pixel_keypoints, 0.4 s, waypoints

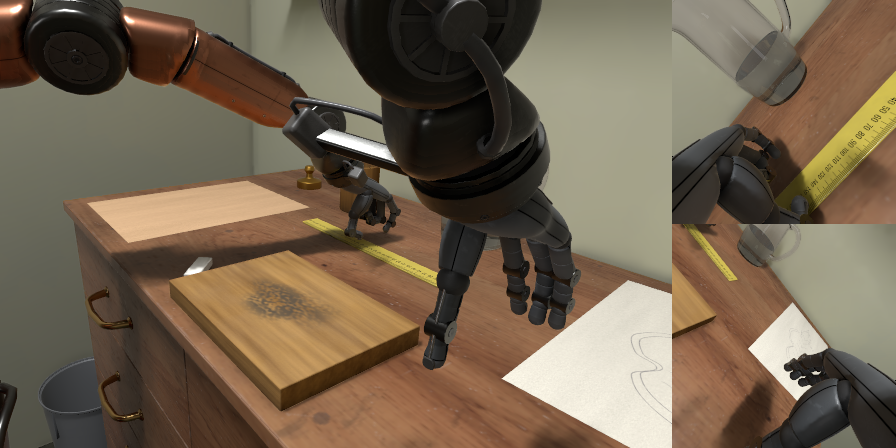R 98 67 314, -4 94 33, 78 -18 60, 81, tips 12 -11 103, 18 90 104, 3 90 105, -11 90 102. L 60 21 786, 0 96 29, -79 18 -59, 30, tips 13 -10 91, 13 -69 91, 5 -36 63, -8 -34 55. Camera 1112, 4 -94 -33

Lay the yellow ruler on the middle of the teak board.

R675378500i500500500 L532422501521533503540524500t500500499i499500500m500499500r500500500
